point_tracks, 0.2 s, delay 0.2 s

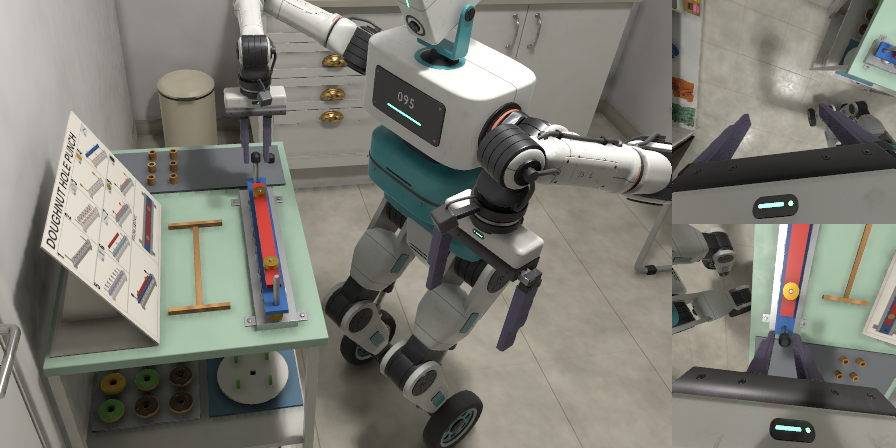R -182 -155 1500, -6 77 64, -98 7 -18, 34. L 188 120 927, -6 77 64, -61 -53 59, 128. Base. Camera 972, 6 -77 -64
0: (254.4, 109.1, 1.423)
1: (267.0, 154.5, 1.505)
2: (243.5, 155.8, 1.495)
10: (485.3, 244.7, 0.851)
11: (431.6, 277.5, 0.971)
12: (507.8, 341.6, 0.884)
base: (0.000, 0.000, 0.000)

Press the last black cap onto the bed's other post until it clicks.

0: (255.3, 94.6, 1.418)
1: (267.9, 141.4, 1.498)
2: (244.4, 143.0, 1.487)
10: (485.4, 244.7, 0.851)
11: (431.6, 277.5, 0.971)
12: (507.9, 341.6, 0.884)
